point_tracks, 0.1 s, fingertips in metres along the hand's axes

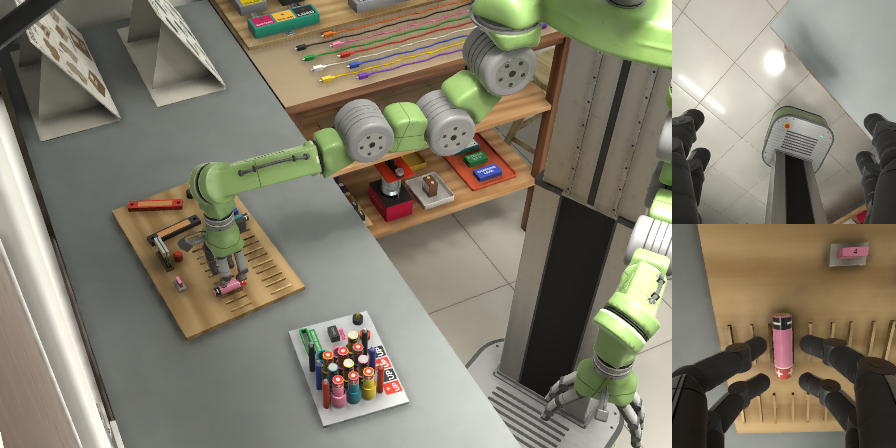R -230 103 1835, 1 72 70, -50 -60 62, 26, tips 18 -21 146, 18 21 146, -18 21 147, -18 -21 146. L 431 327 1459, 1 72 70, -93 -24 26, 126, tips 18 74 147, 18 -74 147, -18 -74 147, -18 74 147. Base. Camera 1415, -1 -72 -70
0: (220.2, 231.2, 1.751)
1: (230.6, 278.7, 1.820)
2: (221.3, 264.8, 1.849)
3 thumb: (0.018, -0.021, 0.146)
4 index: (0.018, 0.021, 0.146)
5 middle: (-0.018, 0.021, 0.147)
6 ring: (-0.018, -0.021, 0.146)
10: (606.4, 375.5, 1.375)
11: (548.1, 405.0, 1.478)
12: (636.2, 431.2, 1.440)
13 thumb: (0.018, 0.074, 0.147)
14 index: (0.018, -0.074, 0.147)
15 middle: (-0.018, -0.074, 0.147)
16 ring: (-0.018, 0.074, 0.147)
base: (0.000, 0.000, 0.000)

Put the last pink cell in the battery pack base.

0: (220.6, 231.6, 1.750)
1: (231.0, 279.0, 1.820)
2: (221.7, 265.2, 1.848)
3 thumb: (0.018, -0.022, 0.147)
10: (606.6, 375.5, 1.375)
11: (548.3, 405.1, 1.478)
12: (636.3, 431.3, 1.440)
